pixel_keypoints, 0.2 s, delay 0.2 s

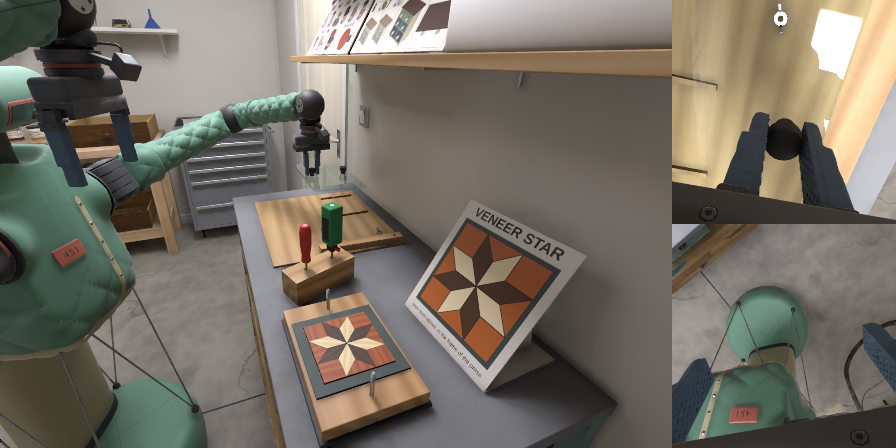R -344 -89 485, -1 89 45, -2 45 -89, 110. L -79 -176 1080, -1 89 45, -94 14 -30, 23. Camera 553, 0 -89 -45

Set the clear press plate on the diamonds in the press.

R242279500 L466351407465412415472411409
